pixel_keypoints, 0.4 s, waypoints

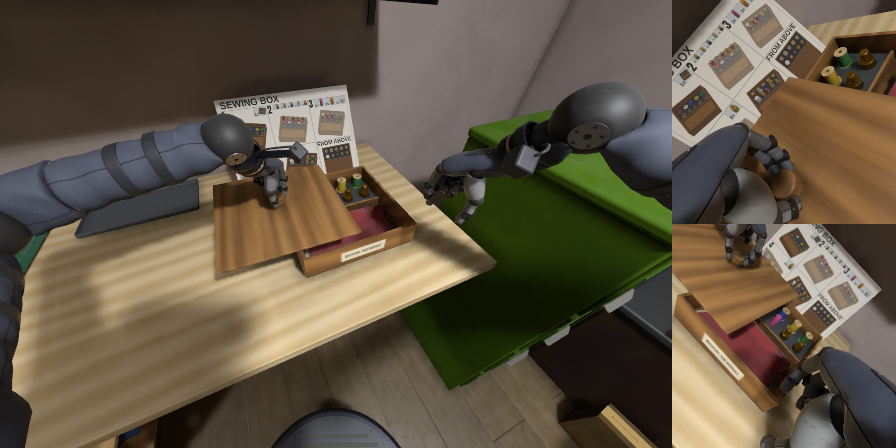R 207 -30 453, 0 71 71, -61 -56 56, 32, tips 15 15 124, 15 79 125, 7 44 74, -10 40 66, -21 39 59. L -140 -62 571, 0 71 71, -8 70 -70, 23, tips 15 -29 124, 23 -68 125, 6 -68 125, -10 -43 56, -22 -42 51. Base. Head 0 45. Camera 1302, 0 -71 -71

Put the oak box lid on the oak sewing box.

R632388497621487494595464501t500500500i500500500m500500500r500500500l500500500 L489376569490448570491438550t502474491i499514496m499511495r500500500l500500500 B500500500 E501500
